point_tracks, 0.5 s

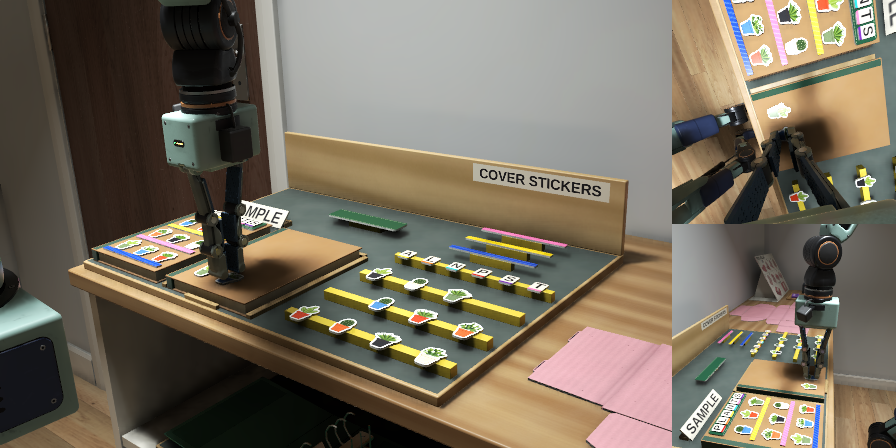R -134 41 945, 6 94 33, 66 -28 69, 14. Camera 400, -6 -94 -33
0: (214.2, 160.9, 0.906)
1: (213.9, 261.3, 0.933)
2: (235.2, 252.7, 0.957)

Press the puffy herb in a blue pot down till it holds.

0: (215.2, 168.7, 0.909)
1: (214.9, 268.5, 0.936)
2: (236.0, 259.7, 0.960)
